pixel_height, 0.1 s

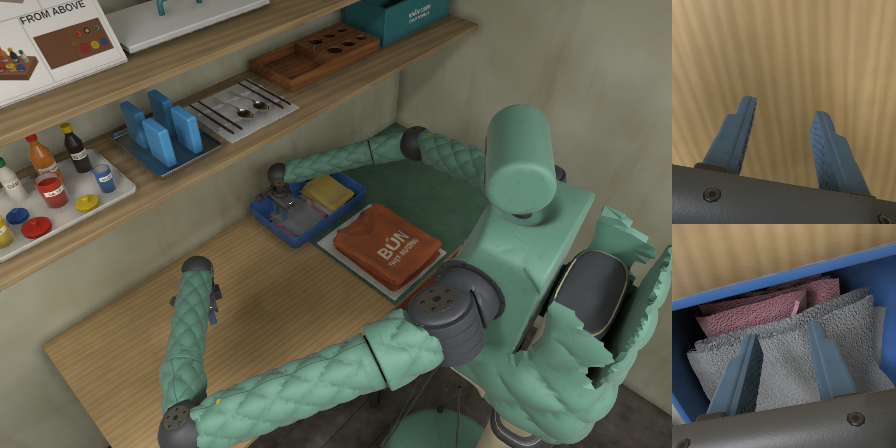R -212 1338 1392, -5 100 4, -71 -7 70, 35. L -380 1268 878, 1 100 1, -39 0 92, 42. Base. Camera 1440, 0 71 71, 100 0 0

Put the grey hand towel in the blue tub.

R276216089495500495497 L210313171500500500500 B500500500
